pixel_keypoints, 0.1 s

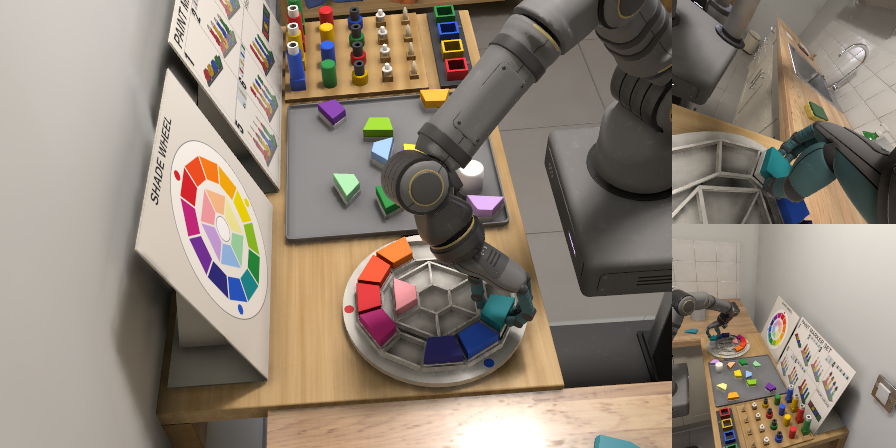R 201 104 990, 8 67 74, 86 32 -39, 26, tips 13 19 104, 18 57 105, 4 58 105. Base. Camera 865, -8 -67 -74

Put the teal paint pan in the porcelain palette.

R666538507648624504671637510t502520494i499487496m500494498 B500500500
